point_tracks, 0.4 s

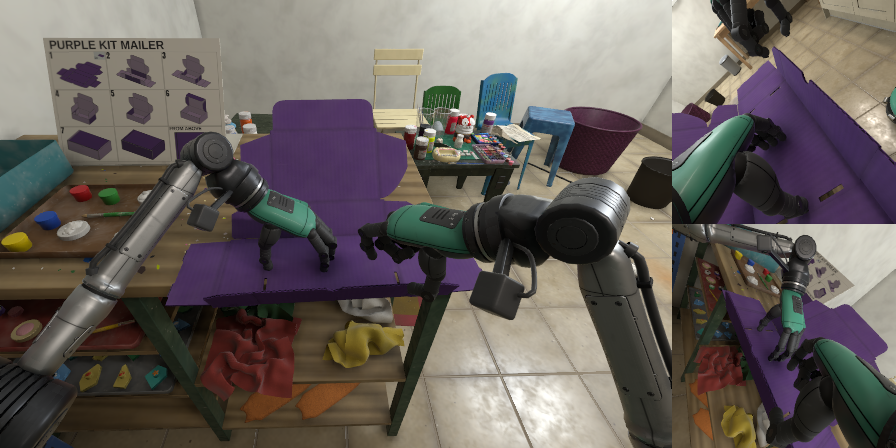R 73 67 418, -19 65 74, -73 -60 34, 34, tips 15 13 111, 15 81 113, 6 44 74, -10 40 66, -21 39 60. L -67 67 528, 0 77 64, -100 1 -2, 79, tips 15 1 124, 21 -93 125, 3 -94 124, -12 -95 122, -28 -96 107. Base. Head -2 26. Camera 1205, 1 -77 -64
0: (425.7, 212.4, 0.329)
1: (405.8, 286.4, 0.409)
2: (374.0, 259.9, 0.427)
3: (0.015, 0.013, 0.111)
4: (0.015, 0.081, 0.113)
5: (0.006, 0.044, 0.074)
6: (-0.010, 0.040, 0.066)
7: (-0.021, 0.039, 0.060)
10: (288.8, 205.4, 0.451)
11: (266.1, 263.1, 0.527)
12: (324.8, 262.2, 0.529)
13: (0.015, 0.001, 0.124)
14: (0.021, -0.093, 0.125)
15: (0.003, -0.094, 0.124)
16: (-0.012, -0.095, 0.122)
17: (-0.028, -0.096, 0.107)
base: (0.000, 0.000, 0.000)
head: (-0.028, 0.449)

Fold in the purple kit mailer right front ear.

0: (514.3, 226.9, 0.319)
1: (489.7, 306.6, 0.393)
2: (436.6, 278.9, 0.411)
3: (0.016, 0.002, 0.125)
4: (0.015, 0.091, 0.126)
5: (0.005, 0.044, 0.074)
6: (-0.010, 0.040, 0.067)
10: (289.1, 211.4, 0.459)
11: (266.8, 267.9, 0.534)
12: (324.3, 267.1, 0.535)
13: (0.015, 0.000, 0.125)
15: (0.004, -0.093, 0.125)
17: (-0.027, -0.096, 0.107)
